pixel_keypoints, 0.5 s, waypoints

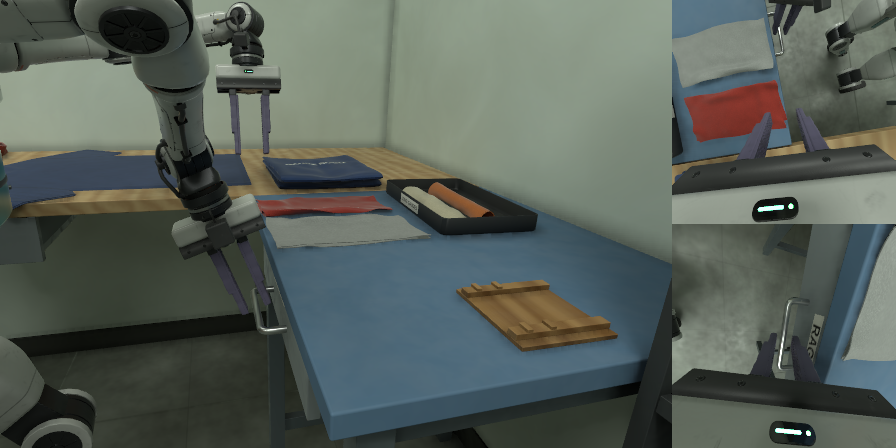R -135 126 726, 30 87 38, 92 -38 14, 27. L -175 -158 923, 4 100 6, -97 5 -22, 46. Base. Camera 1087, 3 -95 -31

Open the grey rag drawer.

R394534511409634510435617511 L413299502398386501433386504 B501500500
